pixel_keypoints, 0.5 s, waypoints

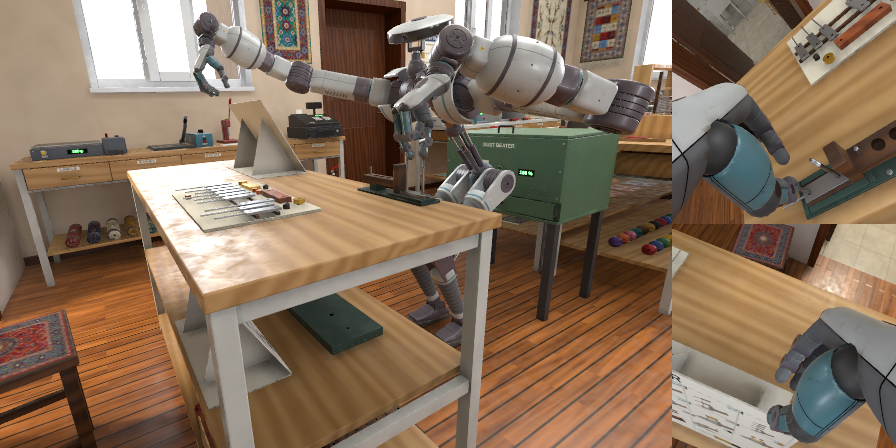R -467 -551 1515, 59 76 27, -71 64 -28, 30, tips 21 33 153, 30 83 154, 6 83 154. L 187 -169 869, 13 98 16, 83 -19 52, 6, tips 22 -39 152, 24 -77 153, 9 -54 91. Camera 1034, -4 -96 -29

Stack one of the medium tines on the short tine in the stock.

R364256500388292499380299501t500500500i500500500m500500500 L545292470556374464541376470t500506502i499493502m500500503
